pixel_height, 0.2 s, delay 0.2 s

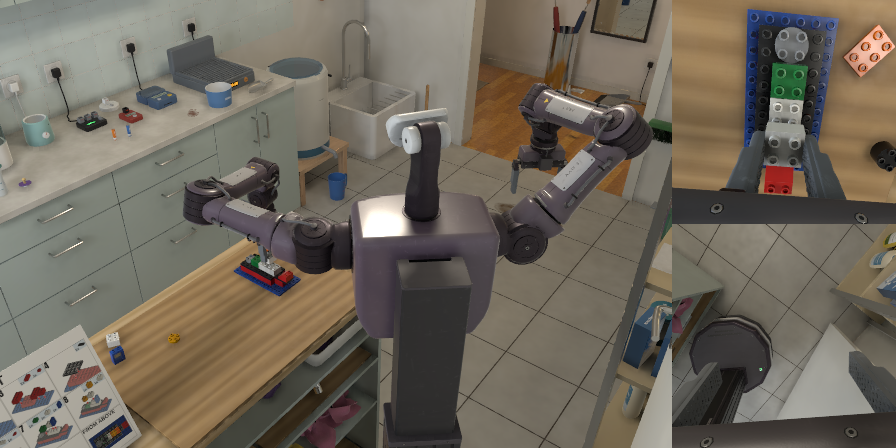R 526 934 1527, 0 100 0, 100 0 5, 110. L -221 1171 1555, 1 100 0, 62 0 78, 30. Base. Camera 1270, -1 56 83, 100 2 0

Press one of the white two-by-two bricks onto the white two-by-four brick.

R535186335 L267256089500500500470 B500500500
